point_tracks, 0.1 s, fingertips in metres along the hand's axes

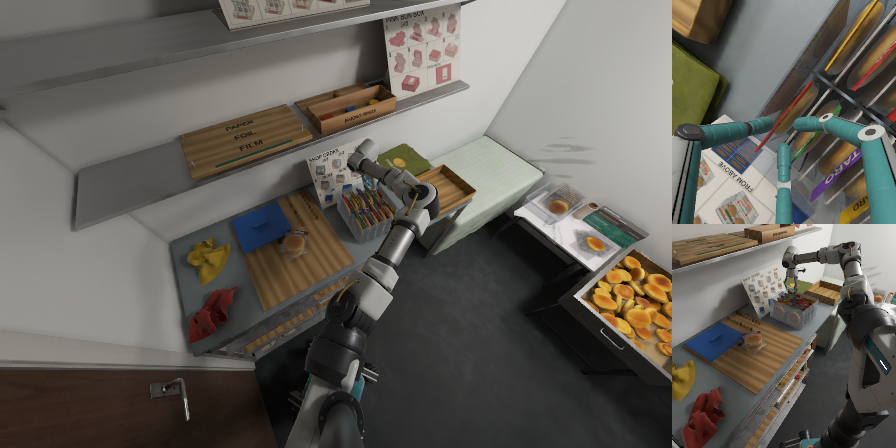R 206 -202 1193, 26 35 90, -81 59 0, 24, tips 0 -19 200, 16 9 199, -16 9 200. Base. Head -68 56. Camera 1053, 0 -55 -84
0: (371.2, 172.6, 1.085)
1: (377.1, 182.7, 1.193)
2: (370.4, 187.6, 1.193)
3 thumb: (0.000, -0.019, 0.200)
4 index: (0.016, 0.009, 0.199)
5 middle: (-0.016, 0.009, 0.200)
base: (0.000, 0.000, 0.000)
head: (-1.190, 0.982)

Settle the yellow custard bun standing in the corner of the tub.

0: (373.4, 171.2, 1.054)
1: (380.9, 181.1, 1.162)
2: (369.4, 188.7, 1.161)
3 thumb: (0.000, -0.035, 0.200)
4 index: (0.030, 0.017, 0.199)
5 middle: (-0.030, 0.017, 0.200)
head: (-1.188, 0.982)
